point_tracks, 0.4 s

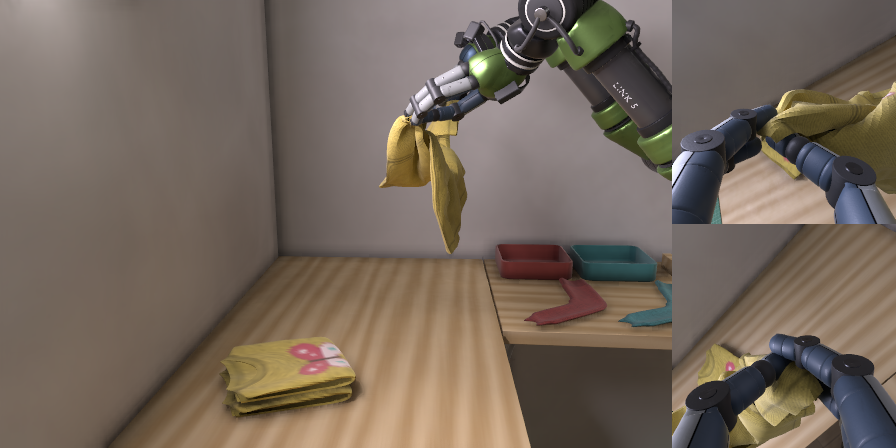R 200 -218 1135, -56 72 41, 69 13 71, 0, tips 0 -1 144, 12 -2 145, -12 7 147. L 127 -153 865, -79 44 43, 55 20 81, 0, tips 0 -5 142, 12 -13 151, -12 -24 144. Base. Camera 467, -3 -97 -23
0: (483.4, 54.6, 1.086)
1: (438.2, 106.2, 1.128)
2: (444.2, 109.0, 1.142)
3: (0.000, -0.001, 0.144)
4: (0.012, -0.002, 0.145)
5: (-0.012, 0.007, 0.147)
10: (498.9, 70.5, 0.814)
11: (426.4, 118.9, 0.874)
12: (420.4, 114.1, 0.857)
13: (0.000, -0.005, 0.142)
14: (0.012, -0.013, 0.151)
15: (-0.012, -0.024, 0.144)
base: (0.000, 0.000, 0.000)

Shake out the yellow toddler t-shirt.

0: (486.9, 42.5, 1.094)
1: (439.5, 92.0, 1.135)
2: (445.2, 95.3, 1.150)
3: (0.000, 0.026, 0.126)
4: (0.012, -0.022, 0.132)
5: (-0.012, -0.019, 0.134)
10: (498.6, 55.7, 0.822)
11: (424.4, 100.8, 0.881)
12: (418.7, 95.5, 0.864)
13: (0.000, -0.012, 0.138)
14: (0.012, 0.012, 0.141)
15: (-0.012, -0.025, 0.145)
